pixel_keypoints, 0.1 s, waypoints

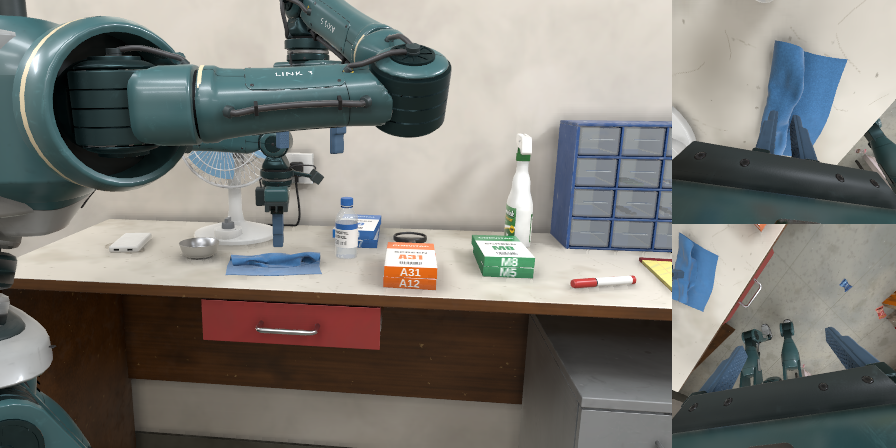R -42 -125 900, 0 98 22, 72 15 -67, 110. L -123 33 1253, 0 97 26, 5 26 -97, 19. Base. Camera 469, 1 -98 -22

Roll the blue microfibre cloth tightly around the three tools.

R471258500 L441439506441524505442519500 B500500500
